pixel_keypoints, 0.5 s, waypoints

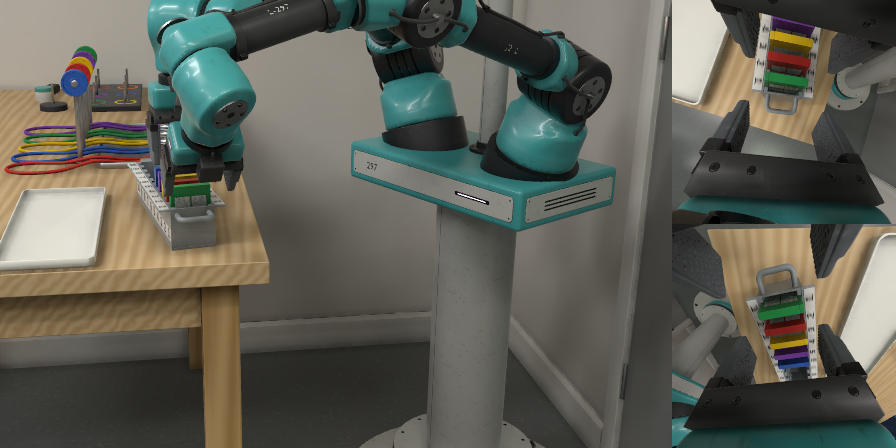R -223 -106 1445, -1 95 32, -94 10 -33, 77. L -194 -65 1376, -23 53 82, 94 -10 33, 78. Camera 1315, 1 -95 -32

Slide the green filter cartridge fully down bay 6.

R351318496386433496321442495 L375417517393466522327476521
